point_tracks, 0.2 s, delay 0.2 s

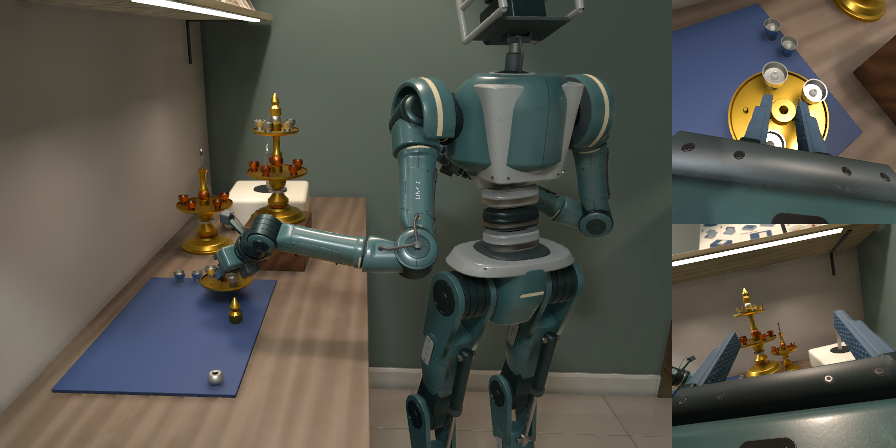R 232 -217 1537, -91 -41 4, 18 -31 93, 110. L -249 110 1280, -51 44 74, 74 -21 64, 28. Base. Camera 577, 0 -95 -31
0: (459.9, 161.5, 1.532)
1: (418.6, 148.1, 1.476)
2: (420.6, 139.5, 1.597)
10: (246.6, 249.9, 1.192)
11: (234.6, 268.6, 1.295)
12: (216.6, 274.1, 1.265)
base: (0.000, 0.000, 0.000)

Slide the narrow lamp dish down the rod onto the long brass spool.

0: (459.9, 161.6, 1.532)
1: (418.6, 148.2, 1.476)
2: (420.5, 139.6, 1.598)
10: (239.5, 225.0, 1.275)
11: (221.1, 245.9, 1.367)
12: (209.6, 250.0, 1.341)
